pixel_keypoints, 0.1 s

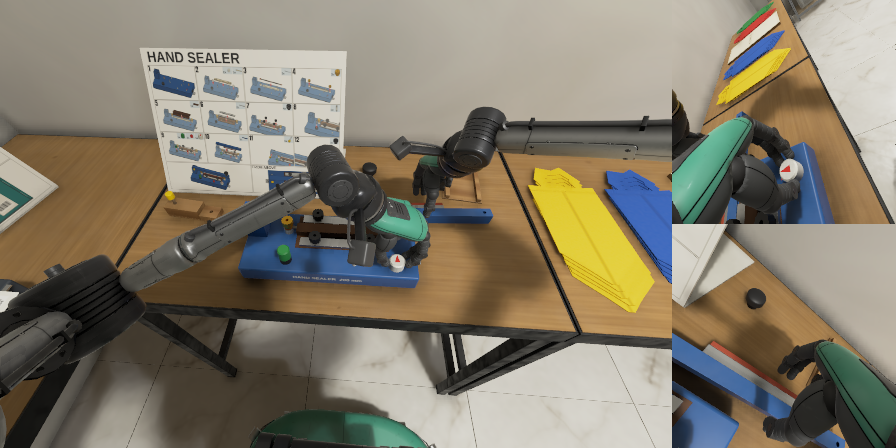R 185 -50 600, 1 72 70, 3 -70 72, 55, tips 15 12 124, 24 82 125, 7 82 125, -10 40 66, -22 40 59. L 107 61 493, 3 63 78, -99 12 -6, 23, tips 15 -27 124, 24 -65 126, 6 -65 125, -10 -43 56, -22 -42 51. Base. Head 4 43. Camera 494, -1 -62 -79

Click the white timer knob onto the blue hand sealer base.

R600387500590482496583446504t500500500i500500500m500500500r500500500l500500500 L571484501546553500573549501t500502500i500499500m500498500r500500500l500500500 B500500500
